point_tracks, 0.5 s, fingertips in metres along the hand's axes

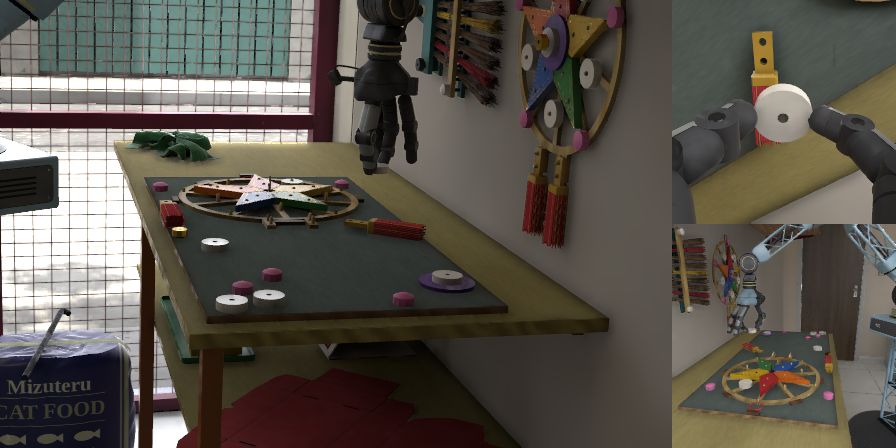R 74 -116 1999, -6 97 25, 41 -20 89, 37, tips 0 -32 176, 30 95 177, 0 28 177, -30 95 176. Base. Camera 517, 5 -97 -25
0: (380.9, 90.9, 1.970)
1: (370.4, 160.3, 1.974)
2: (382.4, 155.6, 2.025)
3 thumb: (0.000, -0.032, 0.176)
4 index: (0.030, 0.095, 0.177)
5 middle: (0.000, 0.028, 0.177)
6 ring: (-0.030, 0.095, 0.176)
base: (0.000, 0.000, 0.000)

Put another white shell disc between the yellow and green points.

0: (346.8, 82.2, 2.081)
1: (339.8, 147.5, 2.092)
2: (346.0, 143.9, 2.131)
3 thumb: (0.000, -0.020, 0.172)
4 index: (0.030, 0.094, 0.177)
5 middle: (0.000, 0.010, 0.172)
6 ring: (-0.030, 0.096, 0.176)
